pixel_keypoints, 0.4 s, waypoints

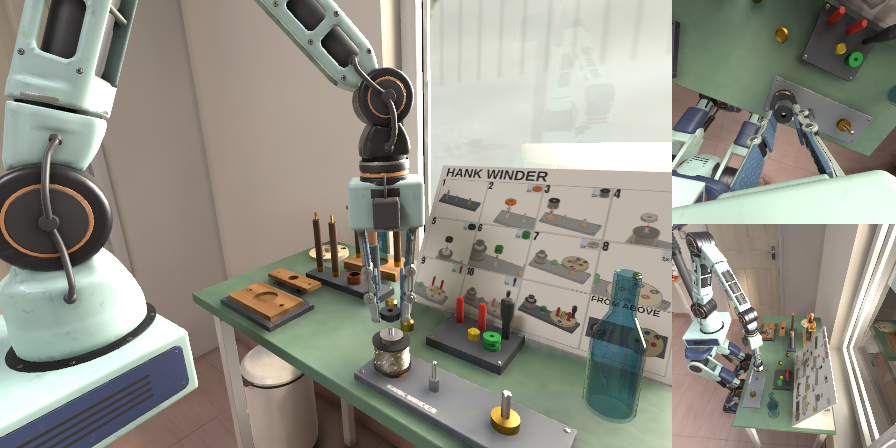R 77 116 524, 8 96 27, 99 -4 -13, 28. Base. Camera 1157, -8 -96 -27

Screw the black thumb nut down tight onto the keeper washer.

R549502501538622501567622502 B500500500
